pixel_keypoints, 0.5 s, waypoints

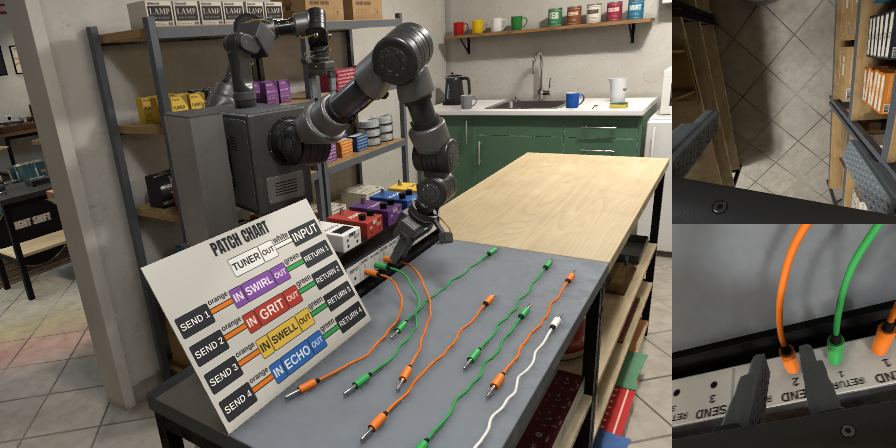R 156 75 1334, -35 74 57, -60 29 -74, 28. L -47 -485 2023, 8 95 31, -60 -20 77, 110. Base. Camera 576, -9 -95 -31

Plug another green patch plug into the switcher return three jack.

R604466490605521488590528502 L484257500 B500500500
